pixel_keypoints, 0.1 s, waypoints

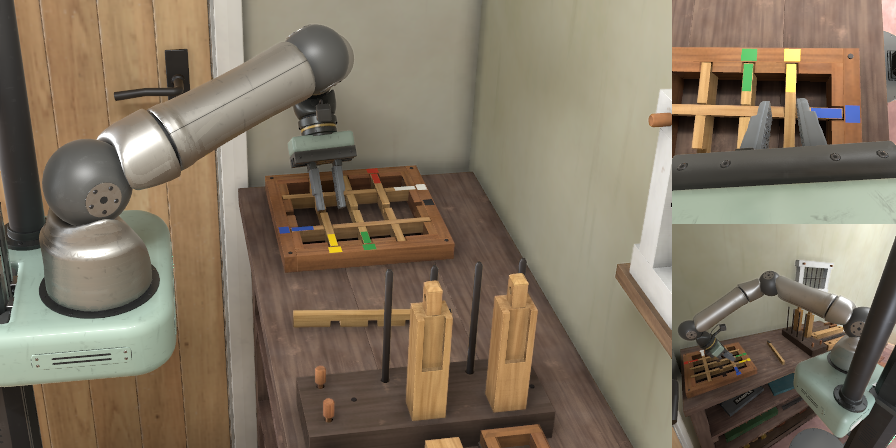R -9 -37 1969, 16 98 -11, -96 13 -24, 26. Base. Camera 1041, 1 -86 -51

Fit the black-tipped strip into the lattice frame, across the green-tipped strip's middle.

R485399461521490470500502463 B500500500
